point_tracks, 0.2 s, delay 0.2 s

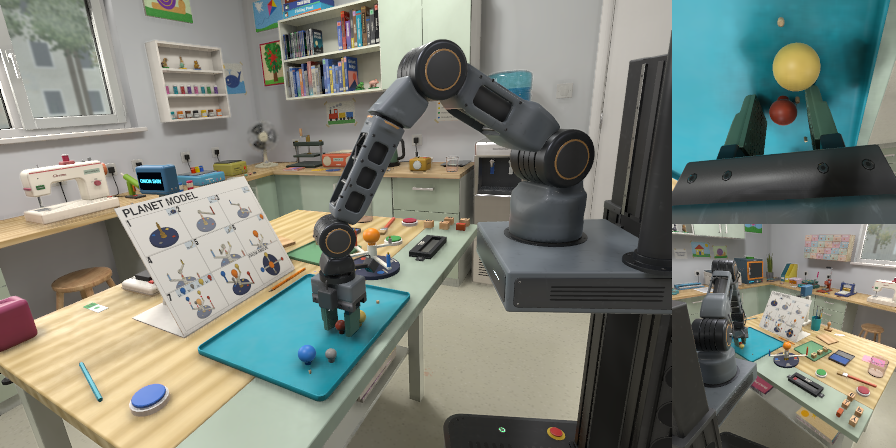R 11 201 770, 8 96 28, 83 10 -55, 40. Base. Camera 437, -8 -96 -28
0: (335.9, 268.0, 0.736)
1: (328.2, 319.3, 0.787)
2: (353.3, 326.6, 0.753)
base: (0.000, 0.000, 0.000)

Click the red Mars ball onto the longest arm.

0: (336.1, 267.8, 0.736)
1: (336.3, 321.4, 0.776)
2: (344.8, 323.9, 0.764)
